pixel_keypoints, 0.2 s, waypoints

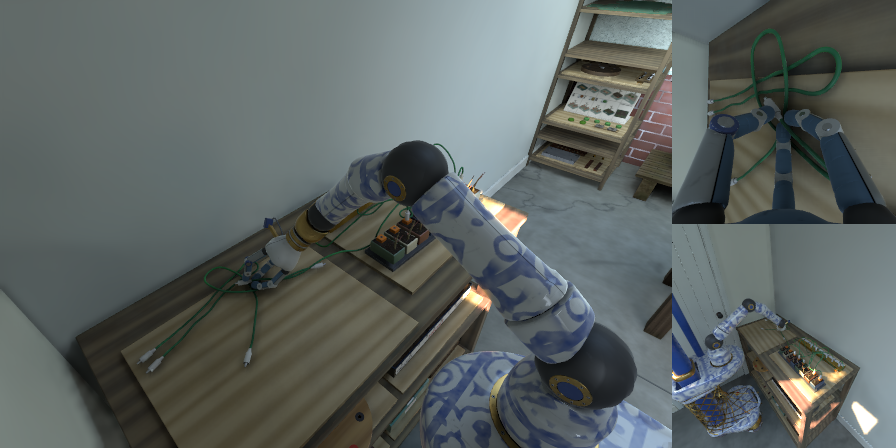R -202 139 898, -70 64 32, 68 47 56, 10, tips 0 -21 148, 8 5 147, -8 4 147. Base. Camera 1537, -3 -78 -63

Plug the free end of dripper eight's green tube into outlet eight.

R450537500415579503422584498t500509497i499500499m501500500 B500500500
